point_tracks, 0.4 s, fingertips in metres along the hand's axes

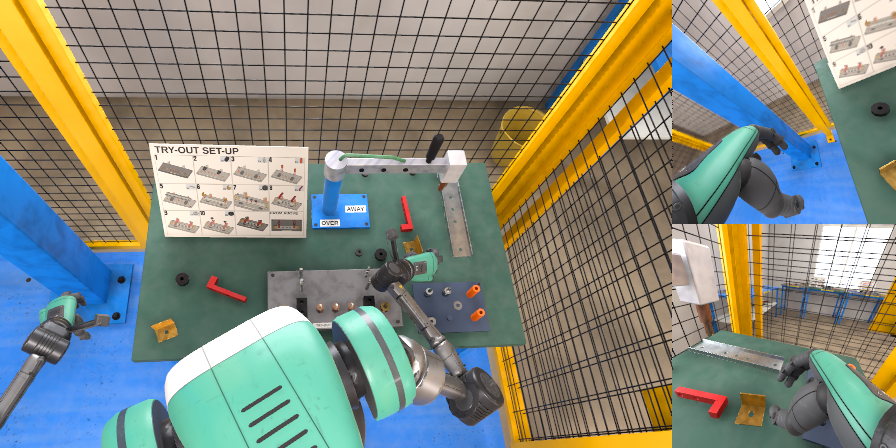R 239 86 1350, 7 -12 99, 100 -4 -7, 34, tips 15 23 124, 24 72 125, 6 71 125, -10 40 66, -21 39 60. L -603 227 1137, -8 43 90, 41 83 -37, 68, tips 15 -6 124, 24 -88 125, 6 -89 125, -10 -40 66, -22 -39 60. Base. Camera 1336, 8 -44 -89
0: (424.5, 262.0, 1.231)
1: (409.7, 253.8, 1.352)
2: (429.0, 253.1, 1.348)
3 thumb: (0.015, 0.023, 0.124)
4 index: (0.024, 0.072, 0.125)
5 middle: (0.006, 0.071, 0.125)
6 ring: (-0.010, 0.040, 0.066)
7 little: (-0.021, 0.039, 0.060)
10: (59.4, 304.4, 1.029)
11: (85.7, 335.5, 1.121)
12: (77.5, 302.0, 1.153)
13 thumb: (0.015, -0.006, 0.124)
14 index: (0.024, -0.088, 0.125)
15 middle: (0.006, -0.089, 0.125)
16 ring: (-0.010, -0.040, 0.066)
17 little: (-0.022, -0.039, 0.060)
base: (0.000, 0.000, 0.000)

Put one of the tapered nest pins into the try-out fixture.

0: (438.1, 262.7, 1.210)
1: (423.2, 265.6, 1.331)
2: (442.7, 270.4, 1.323)
3 thumb: (0.015, 0.022, 0.124)
5 middle: (0.006, 0.072, 0.125)
10: (59.2, 304.3, 1.029)
11: (85.5, 335.5, 1.120)
12: (77.3, 301.8, 1.153)
13 thumb: (0.015, -0.005, 0.124)
14 index: (0.024, -0.089, 0.125)
15 middle: (0.006, -0.088, 0.125)
